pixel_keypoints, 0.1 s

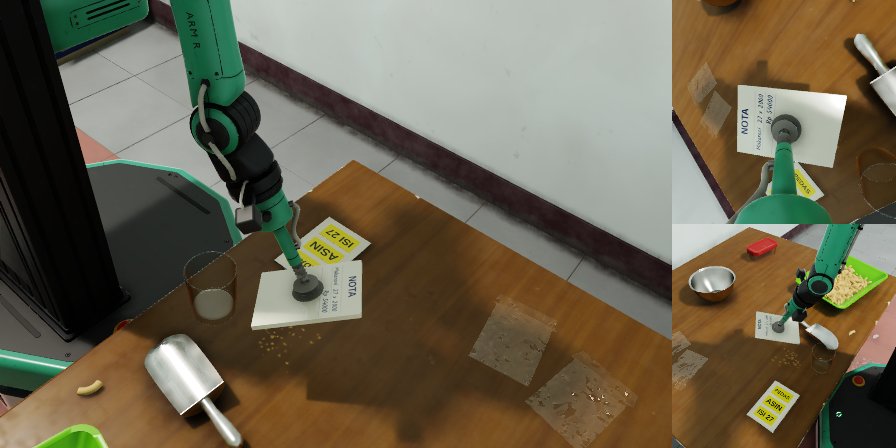R -33 100 845, 35 81 47, -93 34 11, 0. Camera 803, 7 -71 -70

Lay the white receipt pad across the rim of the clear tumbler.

R422486509461588511448594510
